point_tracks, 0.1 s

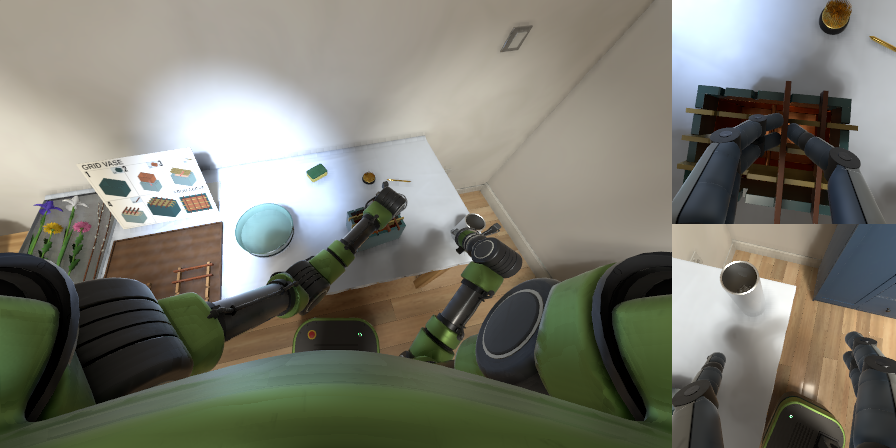R 446 80 743, 49 23 84, 50 72 -49, 126, tips 0 -75 146, 12 74 147, -12 74 147. L 177 -57 902, -22 11 97, 93 -27 24, 2, tips 0 10 146, 12 -9 146, -12 -9 146. Base. Camera 909, 0 -48 -88
0: (469.9, 241.2, 0.643)
1: (452.8, 231.0, 0.779)
2: (487.6, 265.0, 0.708)
3: (0.000, -0.075, 0.146)
4: (0.012, 0.074, 0.147)
5: (-0.012, 0.074, 0.147)
10: (392.9, 202.9, 0.785)
11: (381.3, 208.2, 0.904)
12: (376.4, 209.6, 0.899)
13: (0.000, 0.010, 0.146)
14: (0.012, -0.009, 0.146)
15: (-0.012, -0.009, 0.146)
base: (0.000, 0.000, 0.000)

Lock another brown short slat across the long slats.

0: (469.9, 241.1, 0.643)
1: (452.8, 231.0, 0.779)
2: (487.6, 265.0, 0.708)
10: (392.5, 203.8, 0.790)
11: (380.8, 209.0, 0.909)
12: (376.4, 210.2, 0.904)
13: (0.000, 0.007, 0.145)
14: (0.012, -0.005, 0.145)
15: (-0.012, -0.006, 0.145)
